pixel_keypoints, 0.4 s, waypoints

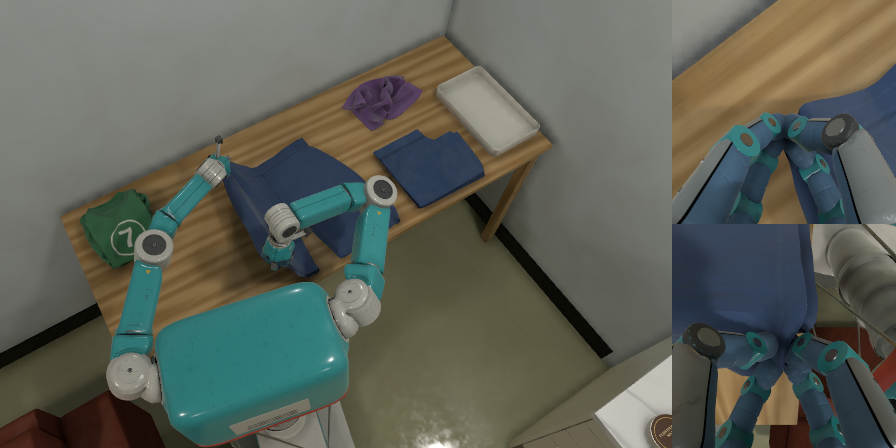R -166 110 1510, -15 54 82, -23 79 -57, 7, tips 0 -14 119, 5 0 122, 0 7 124, -9 0 122. L -374 -198 1749, -7 -26 96, 81 -58 -10, 0, tips 0 6 122, 4 0 125, 0 -6 125, -10 0 119. Base. Camera 2351, 0 -47 -88

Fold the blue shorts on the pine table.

R450514496448544495446552498t500524482i462500455m500458450r540500456 L382415499390401498385407498t500470472i456500447m500543446r535500466 B500500500
